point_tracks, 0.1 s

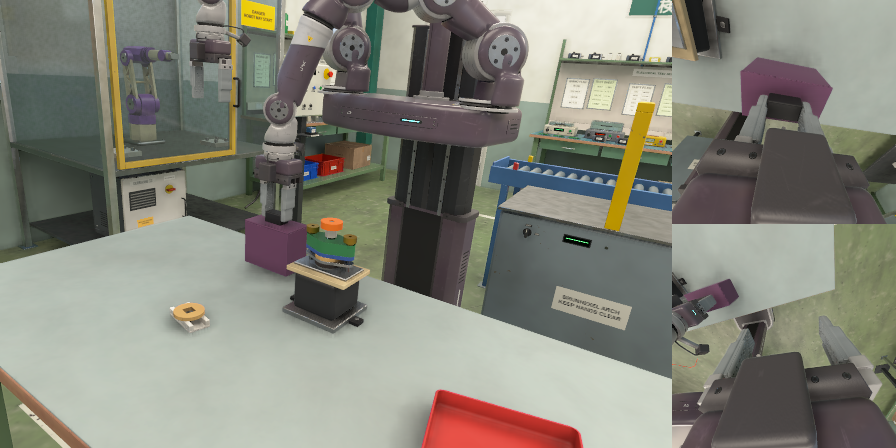R -300 -309 1080, -8 94 32, -77 -26 58, 94. L -130 -25 996, -8 95 31, -82 -24 51, 45. Base. Camera 438, 7 -95 -31
0: (209.3, 40.3, 1.041)
1: (224.8, 96.5, 1.046)
2: (195.8, 92.0, 1.113)
10: (277.9, 157.7, 0.958)
11: (264.9, 208.4, 1.012)
12: (287.3, 215.0, 0.979)
base: (0.000, 0.000, 0.000)

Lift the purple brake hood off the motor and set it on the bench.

0: (209.4, 40.3, 1.041)
1: (224.9, 96.4, 1.046)
2: (195.9, 91.9, 1.113)
10: (277.9, 164.3, 0.962)
11: (266.7, 214.9, 1.014)
12: (285.1, 220.6, 0.986)
